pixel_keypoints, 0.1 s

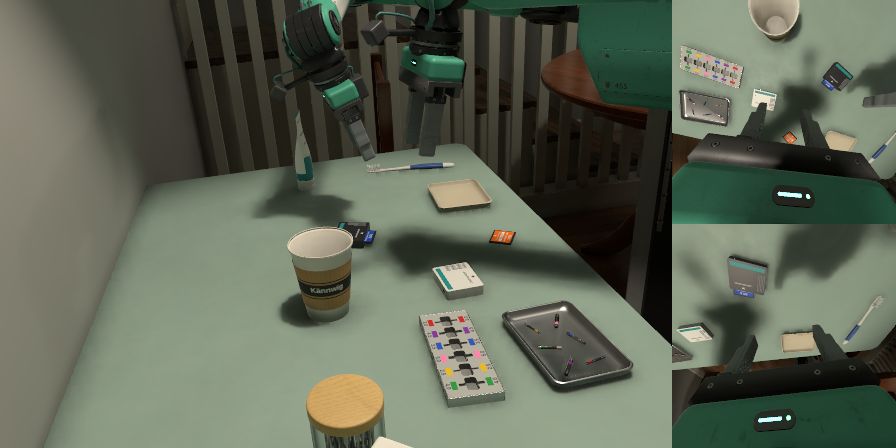R 44 -138 1081, 39 80 46, -20 -41 89, 82. L 117 -116 869, -9 92 39, -23 -40 89, 50. Camera 500, -10 -90 -43

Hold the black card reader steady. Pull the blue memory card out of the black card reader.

R478330495513437485512405487 L578273560558383557567406560
